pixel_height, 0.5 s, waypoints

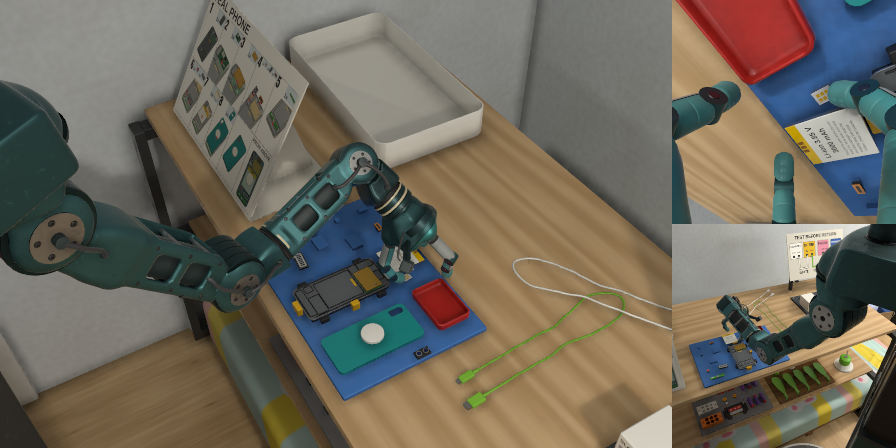R 98 1002 906, 24 96 11, -80 13 58, 76, tips 0 -46 153, 40 23 153, -40 23 152. Base. Camera 1041, -4 70 71, 100 5 0

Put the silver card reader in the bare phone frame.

R430258039500500500499t500500500i500500500m500500500 B500500500
